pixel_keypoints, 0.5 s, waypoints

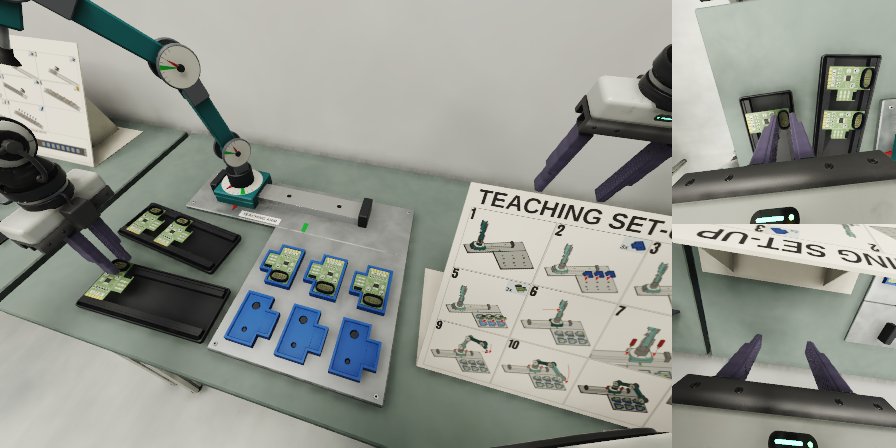R 373 -59 456, 6 50 86, -96 -21 19, 78. L -410 70 540, 0 66 75, 26 -73 64, 20. Base. Head -7 49. Camera 504, 0 -66 -75

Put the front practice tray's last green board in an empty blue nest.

R797353501 L335514408368575410362589431 B500500500 E500500
